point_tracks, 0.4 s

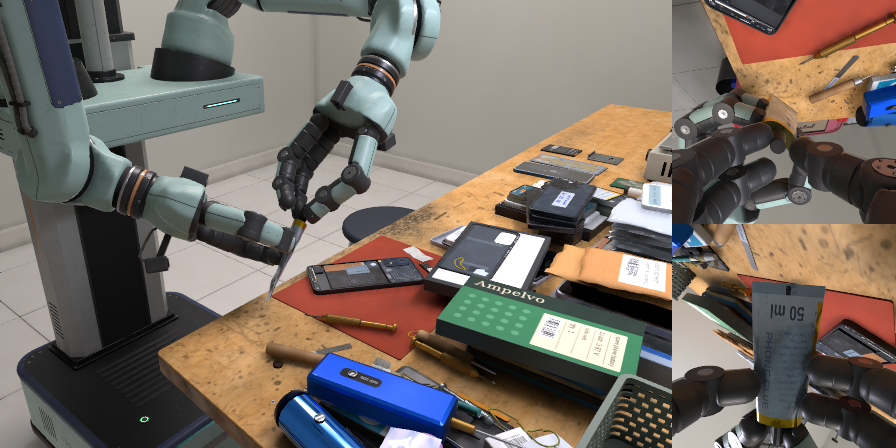R -58 29 690, 92 34 16, -21 11 97, 29, tips 0 -28 160, 15 25 160, -15 23 161. L -36 -26 690, -46 87 -20, 73 23 -64, 11, tips 0 16 177, 15 -18 178, -15 -17 178. Camera 399, 1 -91 -41
0: (195.2, 212.6, 0.671)
1: (290.9, 244.7, 0.666)
2: (285.8, 247.2, 0.714)
3: (0.000, -0.028, 0.160)
4: (0.015, 0.025, 0.160)
5: (-0.015, 0.023, 0.161)
10: (349.9, 122.2, 0.715)
11: (315.2, 204.7, 0.680)
12: (297.9, 199.5, 0.700)
13: (0.000, 0.016, 0.177)
14: (0.015, -0.018, 0.178)
15: (-0.015, -0.017, 0.178)

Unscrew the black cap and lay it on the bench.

0: (195.1, 212.5, 0.671)
1: (290.1, 244.8, 0.674)
2: (286.5, 246.7, 0.707)
3: (0.000, -0.017, 0.154)
4: (0.015, 0.017, 0.157)
5: (-0.015, 0.014, 0.156)
10: (350.0, 122.1, 0.715)
11: (312.5, 203.8, 0.683)
12: (300.7, 200.3, 0.697)
13: (0.000, 0.009, 0.177)
14: (0.015, -0.019, 0.178)
15: (-0.015, -0.011, 0.178)
